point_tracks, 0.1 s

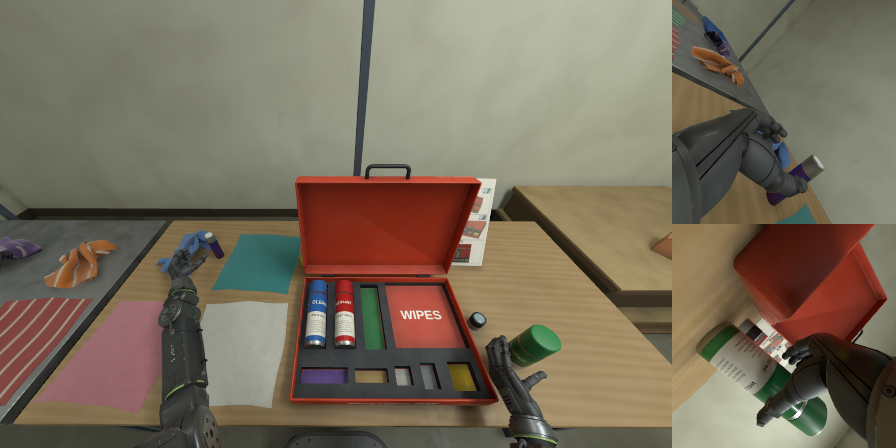R 400 295 491, 75 -45 48, -66 -51 55, 72, tips 13 -4 105, 17 81 106, 3 81 105, -11 82 102, -24 82 89. L -446 95 707, 26 -66 71, 97 17 -19, 59, tips 12 -4 105, 18 -76 105, 3 -76 105, -11 -76 102, -23 -75 91. Base. Head 0 43. Camera 650, 0 -73 -68
0: (494.8, 403.2, 0.433)
1: (541.7, 376.2, 0.466)
2: (495.0, 340.7, 0.517)
3: (0.013, -0.004, 0.105)
4: (0.017, 0.081, 0.106)
5: (0.003, 0.081, 0.105)
6: (-0.011, 0.082, 0.102)
7: (-0.024, 0.082, 0.089)
10: (163.4, 285.5, 0.622)
11: (204.6, 255.6, 0.699)
12: (183.3, 250.6, 0.715)
13: (0.012, -0.004, 0.105)
14: (0.018, -0.076, 0.105)
15: (0.003, -0.076, 0.105)
16: (-0.011, -0.076, 0.102)
17: (-0.023, -0.075, 0.091)
base: (0.000, 0.000, 0.000)
head: (0.000, 0.751)

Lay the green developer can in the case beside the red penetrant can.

0: (496.8, 397.6, 0.443)
1: (542.5, 371.5, 0.475)
2: (496.7, 337.2, 0.526)
5: (0.003, 0.080, 0.105)
6: (-0.011, 0.082, 0.103)
7: (-0.024, 0.081, 0.089)
10: (163.3, 285.5, 0.622)
11: (204.6, 255.6, 0.699)
12: (183.3, 250.6, 0.715)
13: (0.012, -0.003, 0.105)
head: (-0.002, 0.750)
